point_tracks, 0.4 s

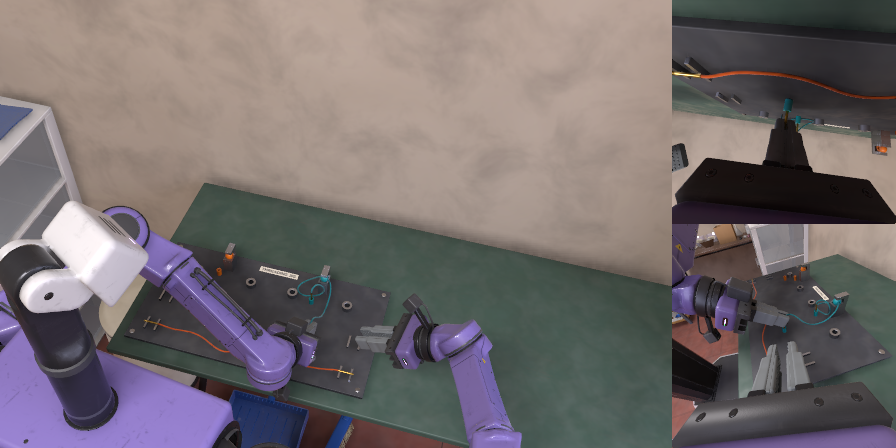R 58 221 1308, -81 4 59, 43 -65 63, 14. L -56 213 1374, 29 -14 95, -92 -32 24, 3. Base. Camera 1196, 4 -68 -73
0: (419.6, 340.9, 1.238)
1: (361.5, 343.6, 1.298)
2: (368.4, 330.4, 1.319)
10: (286.3, 346.3, 1.261)
11: (302.7, 325.8, 1.377)
12: (312.8, 329.7, 1.372)
base: (0.000, 0.000, 0.000)

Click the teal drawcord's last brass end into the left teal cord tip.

0: (419.5, 340.7, 1.238)
1: (361.4, 343.4, 1.298)
2: (368.4, 330.3, 1.319)
10: (286.4, 350.1, 1.271)
11: (303.2, 329.6, 1.387)
12: (312.1, 333.2, 1.382)
